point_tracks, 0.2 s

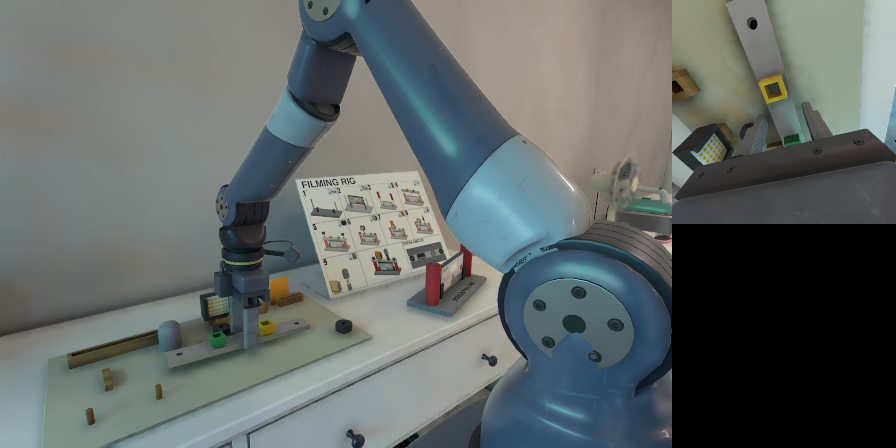R -160 189 645, -4 98 18, 58 17 -80, 52. Base. Camera 1263, -1 -98 -21
0: (242.1, 265.4, 0.624)
1: (235.0, 323.9, 0.674)
2: (250.7, 340.8, 0.617)
base: (0.000, 0.000, 0.000)

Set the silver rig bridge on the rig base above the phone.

0: (242.3, 268.2, 0.624)
1: (235.2, 326.4, 0.675)
2: (250.9, 343.5, 0.617)
